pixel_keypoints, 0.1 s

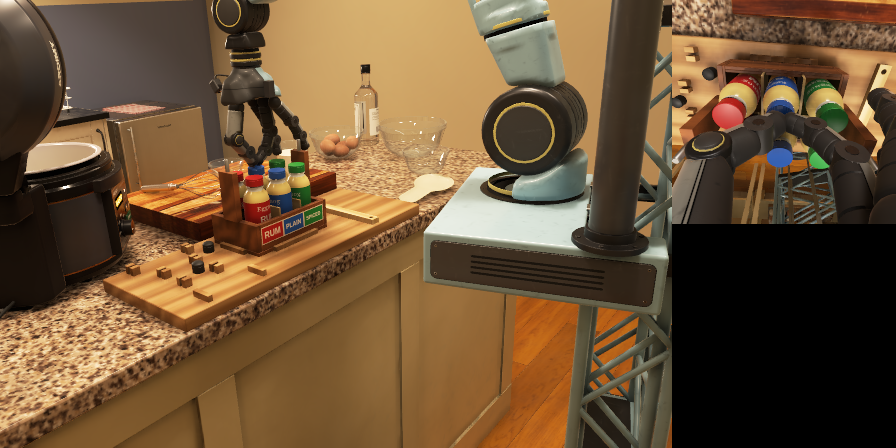R -163 -137 1213, 5 94 34, 63 -29 72, 0, tips 0 -9 173, 30 90 178, 0 7 176, -30 114 165. Camera 470, -5 -94 -34

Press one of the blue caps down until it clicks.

R412300495412392492423389496t500527485i500503499m500456471r500492505
